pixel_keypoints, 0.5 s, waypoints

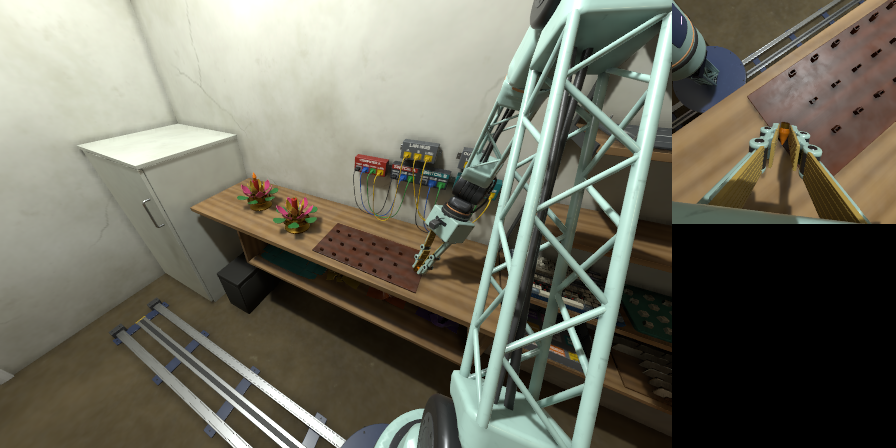R 328 163 865, -27 81 52, -27 -58 77, 19. Base. Head -20 37. Camera 682, 0 -80 -60

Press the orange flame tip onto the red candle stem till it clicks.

R598516485584557490580549480 B500500500
